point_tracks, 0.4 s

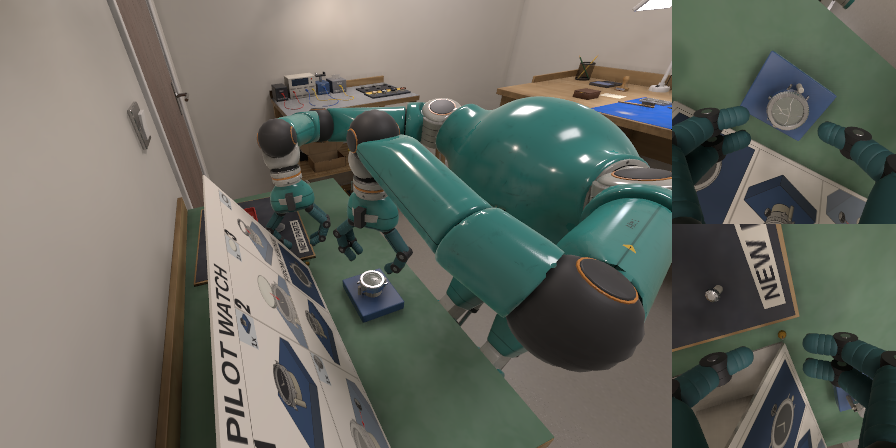R -71 46 689, 18 89 41, 98 -19 0, 40, tips 0 -34 133, 12 23 131, -12 23 131. L 65 70 571, 5 82 57, 78 32 -54, 56, tips 0 37 135, 12 -36 136, -12 -36 136. Base. Camera 479, -5 -82 -57
0: (290.3, 193.3, 0.640)
1: (289.8, 246.4, 0.689)
2: (316.3, 241.3, 0.689)
3: (0.000, -0.034, 0.133)
4: (0.012, 0.023, 0.131)
5: (-0.012, 0.023, 0.131)
10: (371.3, 205.0, 0.503)
11: (388.6, 269.2, 0.551)
12: (353.6, 253.2, 0.592)
13: (0.000, 0.037, 0.135)
14: (0.012, -0.036, 0.136)
15: (-0.012, -0.036, 0.136)
base: (0.000, 0.000, 0.000)

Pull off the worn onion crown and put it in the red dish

0: (291.0, 194.2, 0.639)
1: (293.9, 246.8, 0.688)
2: (313.9, 242.8, 0.688)
3: (0.000, -0.025, 0.129)
4: (0.012, 0.018, 0.131)
5: (-0.012, 0.018, 0.131)
10: (371.2, 205.1, 0.503)
11: (388.5, 269.3, 0.551)
12: (353.5, 253.2, 0.592)
